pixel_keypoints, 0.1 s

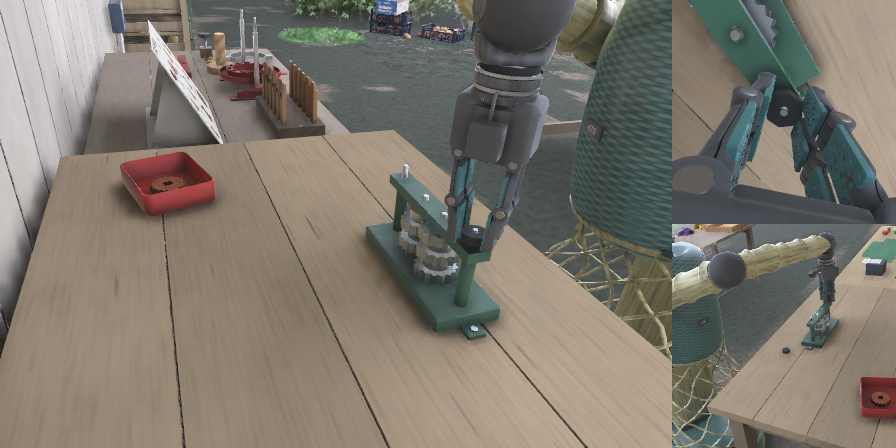R 159 -1 580, -4 86 50, 86 29 -42, 27. Base. Camera 418, 4 -86 -50

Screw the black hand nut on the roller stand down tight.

R661344498633491494646503503 B500500500
